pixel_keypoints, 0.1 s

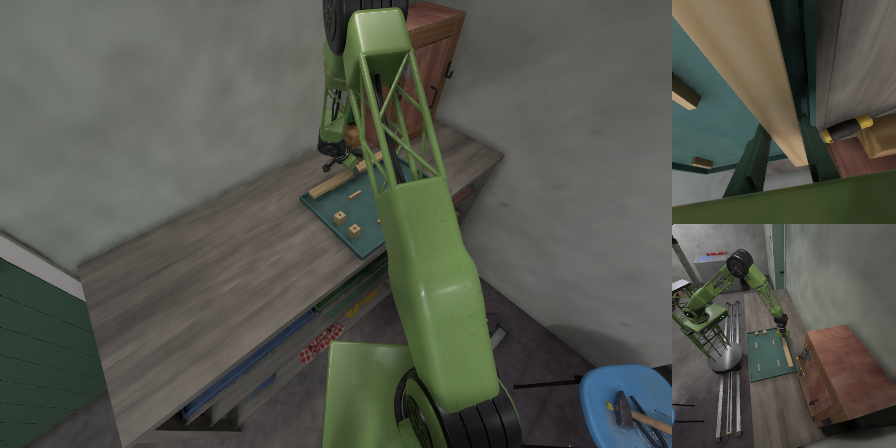R 76 -224 1119, 39 28 88, -64 -61 47, 35. Base. Camera 785, 0 -62 -78

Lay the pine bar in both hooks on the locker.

R508392477520416486516413472 B500500500
